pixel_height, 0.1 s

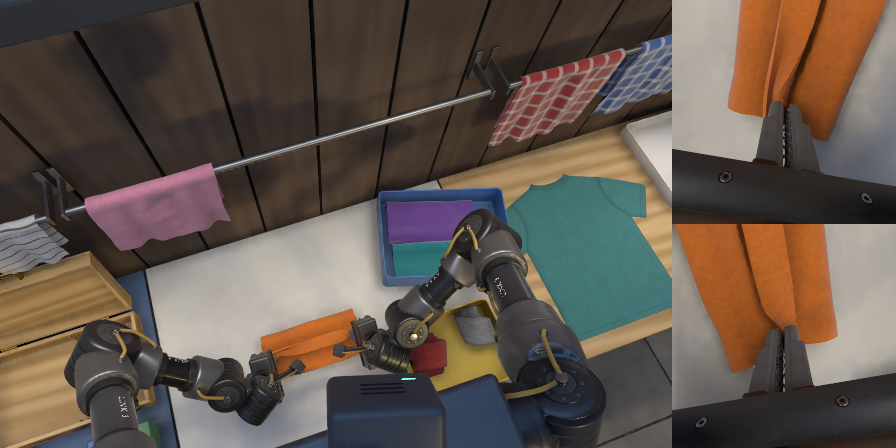R 52 1247 269, -30 87 38, -27 -46 84, 4. L -148 1246 199, 2 87 49, 28 47 -84, 4. Camera 1284, 0 91 42, 100 0 0

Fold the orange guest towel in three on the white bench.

R353334037495500497514 L273363038494500499509
